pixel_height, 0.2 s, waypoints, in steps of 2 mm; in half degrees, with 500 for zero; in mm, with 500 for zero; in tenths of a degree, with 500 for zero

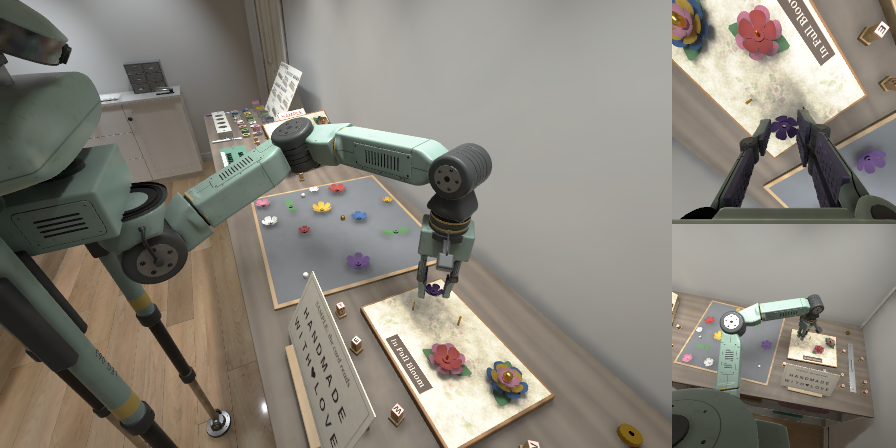R 175 456 418, 0 100 0, -95 0 30, 33. Base. Camera 1406, -2 58 81, 100 4 0

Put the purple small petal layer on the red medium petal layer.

R442308475500488500499 B500500500
